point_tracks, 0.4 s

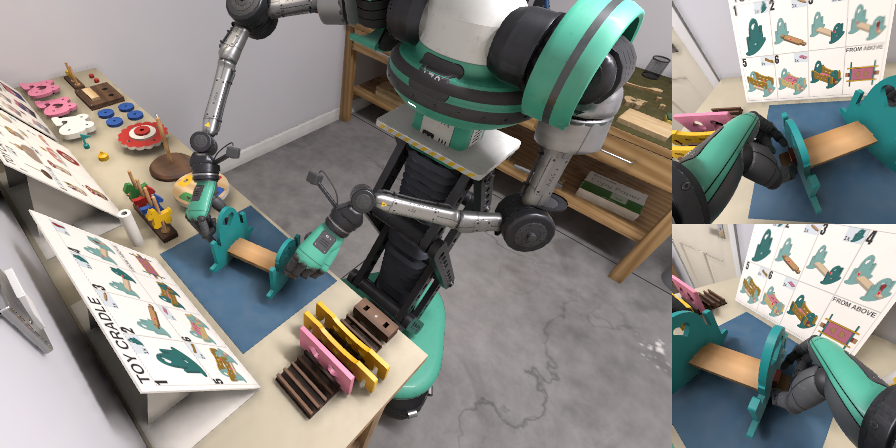R -266 30 906, 38 77 50, -44 63 -64, 20, tips 15 22 124, 15 72 125, 7 44 73, -10 40 65, -22 39 59. L -96 90 849, -48 44 76, 43 -63 64, 17, tips 15 -24 124, 15 -70 126, 6 -43 73, -10 -40 65, -22 -39 59. Base. Camera 747, 6 -69 -72
0: (195.2, 195.0, 0.845)
1: (229.0, 230.2, 0.918)
2: (218.4, 241.2, 0.893)
3: (0.015, 0.022, 0.124)
4: (0.015, 0.072, 0.125)
5: (0.007, 0.044, 0.073)
6: (-0.010, 0.040, 0.065)
7: (-0.022, 0.039, 0.059)
10: (315.7, 241.4, 0.758)
11: (296.3, 257.2, 0.861)
12: (287.9, 268.8, 0.837)
13: (0.015, -0.024, 0.124)
14: (0.015, -0.070, 0.126)
15: (0.006, -0.043, 0.073)
16: (-0.010, -0.040, 0.065)
17: (-0.022, -0.039, 0.059)
base: (0.000, 0.000, 0.000)

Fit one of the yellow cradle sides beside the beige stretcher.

0: (188.6, 197.5, 0.868)
1: (227.0, 231.2, 0.928)
2: (216.3, 242.2, 0.902)
4: (0.015, 0.071, 0.125)
5: (0.007, 0.044, 0.074)
6: (-0.010, 0.040, 0.066)
7: (-0.021, 0.039, 0.059)
10: (327.3, 233.0, 0.728)
11: (305.8, 250.4, 0.831)
12: (297.2, 262.5, 0.806)
14: (0.015, -0.069, 0.125)
15: (0.006, -0.043, 0.074)
16: (-0.010, -0.040, 0.066)
17: (-0.021, -0.039, 0.059)
